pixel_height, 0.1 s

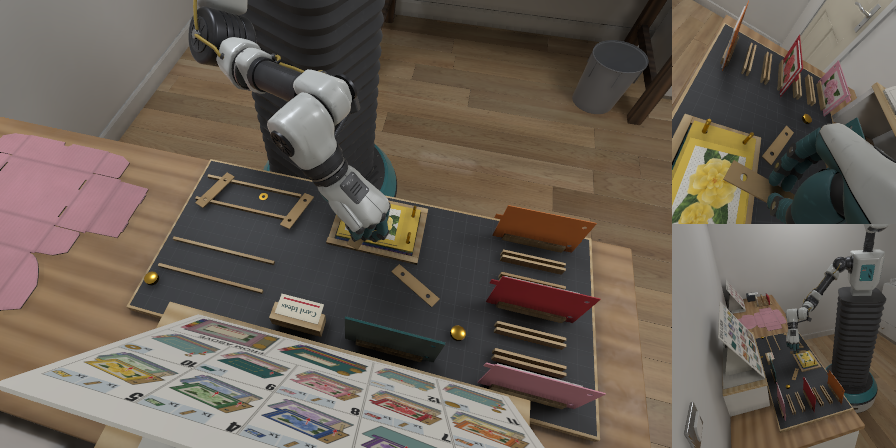R 35 621 386, 1 100 3, 82 0 -58, 7, tips 15 34 124, 24 55 125, 6 58 125, -10 42 57, -21 41 52. Base. Camera 725, -2 85 53, 100 3 0

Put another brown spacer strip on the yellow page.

R394217106497484499493t501505499i499498499m500497498r500500500l500500500 B500500500
